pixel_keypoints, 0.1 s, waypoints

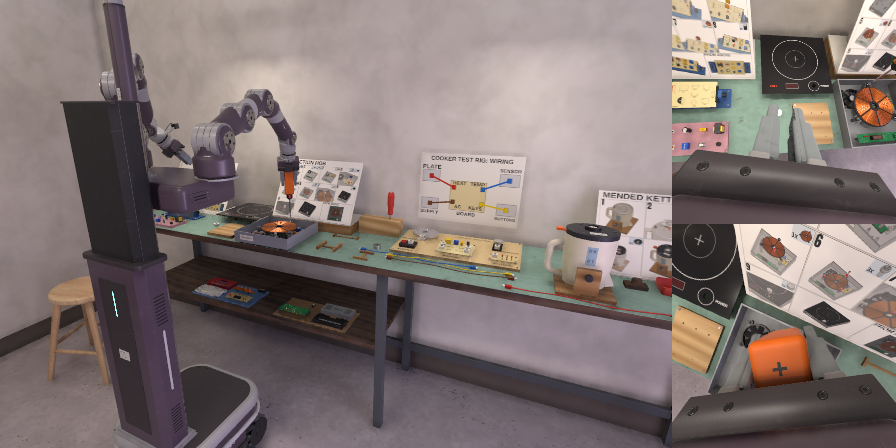R -216 -192 1796, -4 79 62, 99 -5 14, 46. L -663 -283 1760, 45 51 74, 79 17 -59, 16. Base. Camera 575, -1 -96 -29

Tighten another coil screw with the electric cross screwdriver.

R452405501446439502458438500 L332379500 B499500500
